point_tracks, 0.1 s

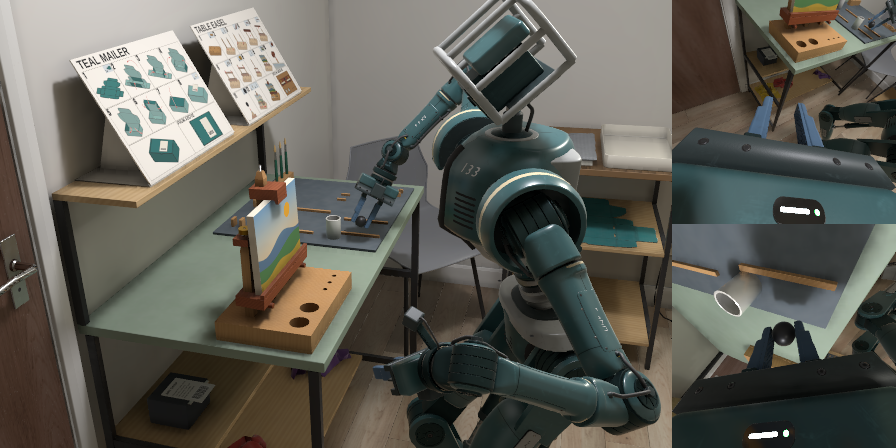R 69 -8 1955, -44 89 10, 89 43 11, 29. L 88 232 1151, -47 17 87, 83 -23 50, 32. Base. Camera 835, -3 -92 -39
0: (379.7, 180.7, 1.943)
1: (352.0, 216.1, 1.952)
2: (368.0, 223.9, 1.957)
10: (433.6, 367.3, 1.047)
11: (402.3, 361.6, 1.164)
12: (376.7, 372.3, 1.138)
base: (0.000, 0.000, 0.000)

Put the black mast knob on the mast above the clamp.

0: (375.7, 185.2, 1.940)
1: (349.3, 220.7, 1.937)
2: (355.4, 224.5, 1.941)
